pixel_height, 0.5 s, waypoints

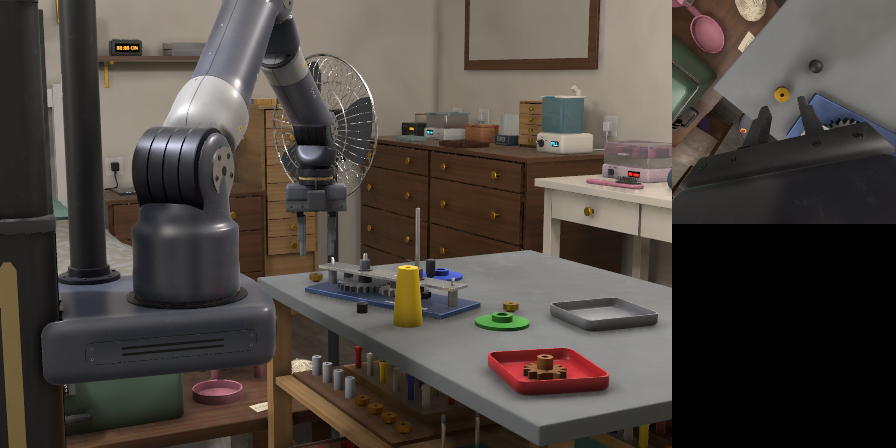R -37 326 1777, 0 100 0, 100 0 2, 40. Base. Camera 389, 0 16 99, 100 1 0

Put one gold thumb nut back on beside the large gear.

R315272017501493500500
